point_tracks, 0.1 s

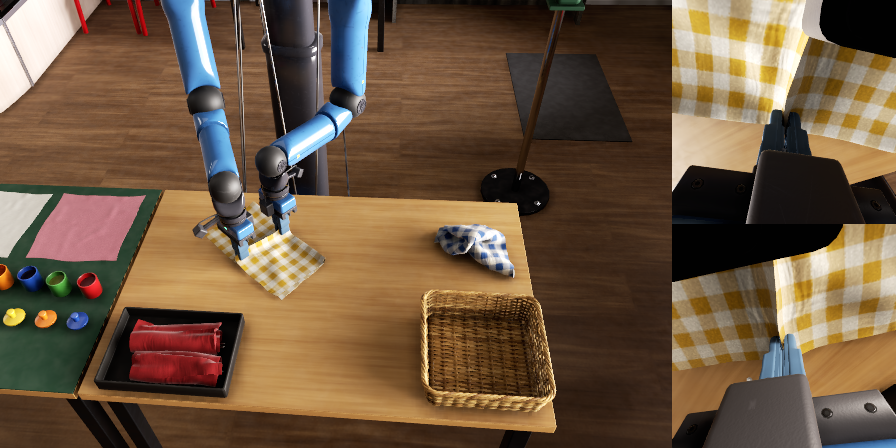R -242 74 1505, 6 71 70, 69 48 -55, 3. L -144 9 1562, 6 72 70, -69 -48 55, 7. Base. Camera 1156, -3 -70 -72
0: (232.5, 218.4, 1.422)
1: (238.3, 249.8, 1.512)
2: (243.6, 254.2, 1.499)
10: (275.3, 192.7, 1.479)
11: (277.9, 224.1, 1.570)
12: (284.2, 228.9, 1.555)
base: (0.000, 0.000, 0.000)

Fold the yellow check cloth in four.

0: (228.9, 208.8, 1.405)
1: (236.3, 242.4, 1.492)
2: (241.3, 246.4, 1.479)
10: (272.3, 183.2, 1.462)
11: (277.3, 217.1, 1.548)
12: (282.3, 220.7, 1.536)
